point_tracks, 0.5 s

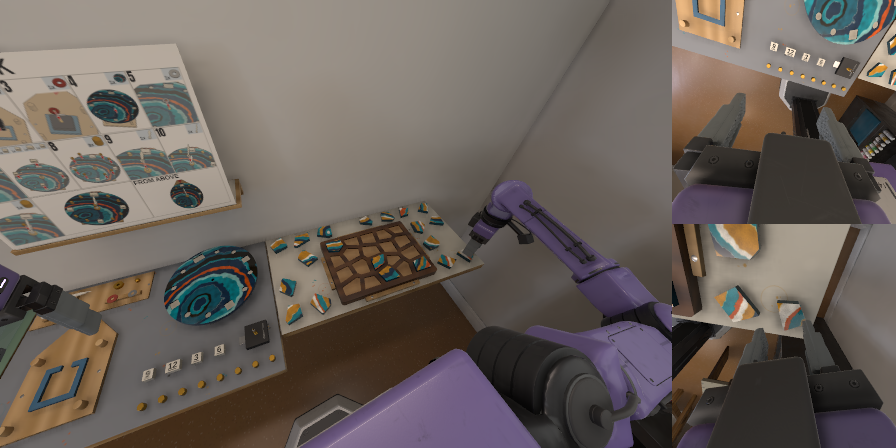R 435 75 712, -1 69 72, 75 -47 46, 47. L -388 152 294, 0 69 73, 90 -31 30, 94. Base. Camera 630, 0 -69 -72
0: (491.2, 219.9, 0.626)
1: (466.8, 252.0, 0.697)
2: (476.7, 241.2, 0.727)
10: (-84.4, 298.1, 0.207)
11: (92.8, 319.7, 0.311)
12: (-19.8, 360.2, 0.277)
base: (0.000, 0.000, 0.000)

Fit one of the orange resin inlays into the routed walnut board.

0: (494.8, 220.1, 0.631)
1: (470.4, 251.8, 0.703)
2: (480.1, 240.8, 0.733)
10: (-84.7, 298.3, 0.207)
11: (92.5, 319.8, 0.311)
12: (-20.1, 360.3, 0.277)
base: (0.000, 0.000, 0.001)
